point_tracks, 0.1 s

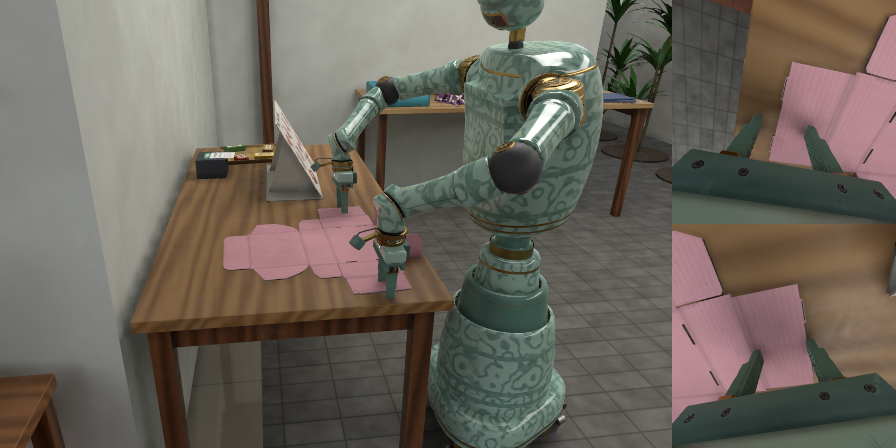R 21 -56 1709, 1 95 30, -19 -29 94, 60. L 118 143 1253, -3 88 47, -18 -47 87, 60. Base. Camera 641, 1 -92 -40
0: (341.0, 169.1, 1.673)
1: (344.0, 209.1, 1.672)
2: (338.9, 202.6, 1.747)
10: (389.0, 239.7, 1.197)
11: (380.8, 274.4, 1.287)
12: (389.7, 293.5, 1.218)
base: (0.000, 0.000, 0.000)

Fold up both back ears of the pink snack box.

0: (340.8, 171.0, 1.678)
1: (343.9, 210.9, 1.675)
2: (338.9, 204.4, 1.751)
10: (389.1, 241.9, 1.198)
11: (380.7, 275.9, 1.290)
12: (389.6, 295.5, 1.221)
